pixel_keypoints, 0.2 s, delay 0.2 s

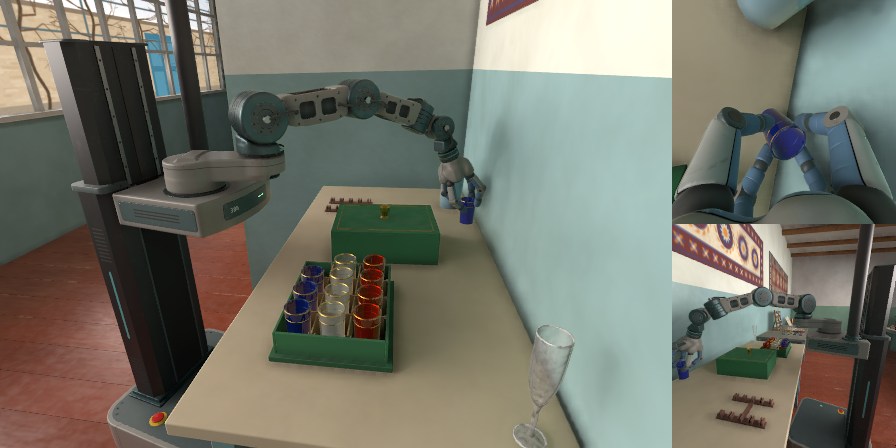R 417 -68 1188, 44 82 35, 65 -3 -76, 41, tips 0 -30 157, 31 0 157, 0 31 157, -29 0 157. Base. Camera 481, -2 -92 -39

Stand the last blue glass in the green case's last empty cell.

R608410473612461473627458486t500509497i487500495m500486495r515500494 B500500500
